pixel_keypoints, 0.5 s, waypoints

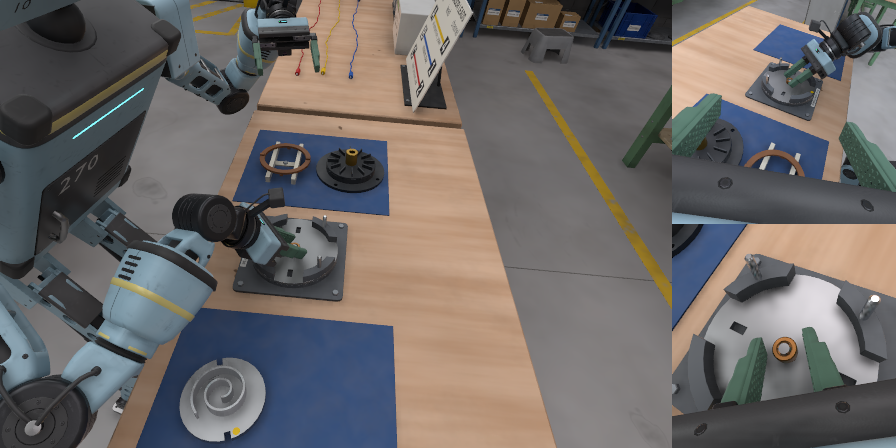R -80 41 775, 56 24 79, 55 61 -57, 34. L -101 -337 875, 16 90 -39, -98 11 -15, 110. Camera 606, 6 -72 -70

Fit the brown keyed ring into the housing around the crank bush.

R404472417440473450469529404 L459234515444305546477304531
